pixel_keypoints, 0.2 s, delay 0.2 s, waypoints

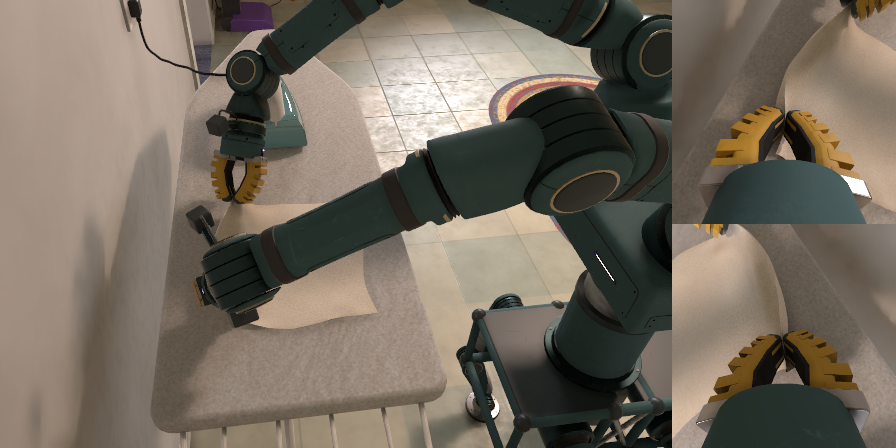R -165 -46 917, -16 98 7, -97 -17 17, 2. L -154 85 774, -28 17 94, 90 -30 32, 2. Camera 1514, 0 -73 -68

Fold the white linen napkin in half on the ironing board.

R411345497407455497392452497 L400576496399583497380591495
